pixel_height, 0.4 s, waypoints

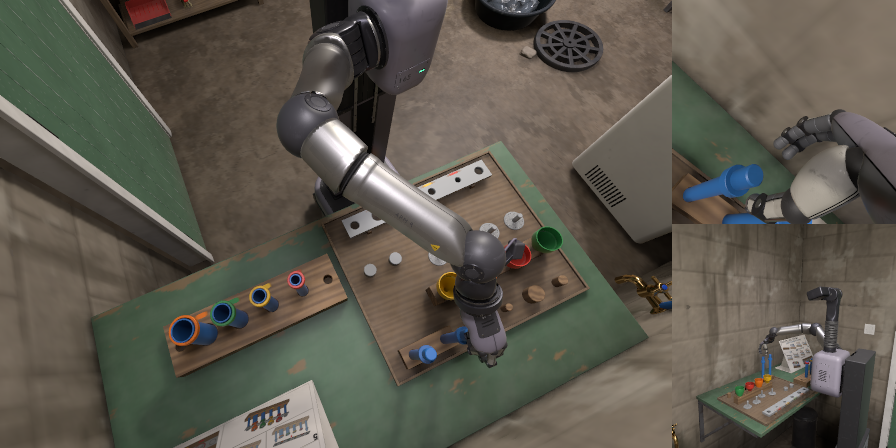R 217 628 39, 0 100 0, 34 0 -94, 46, tips 13 10 105, 20 69 105, 6 68 105, -8 34 55. Base. Camera 869, -3 93 36, 100 3 0

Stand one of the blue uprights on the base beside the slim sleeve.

R464334182500500500501t500499500i500499500m500501500r500500499 B500500500
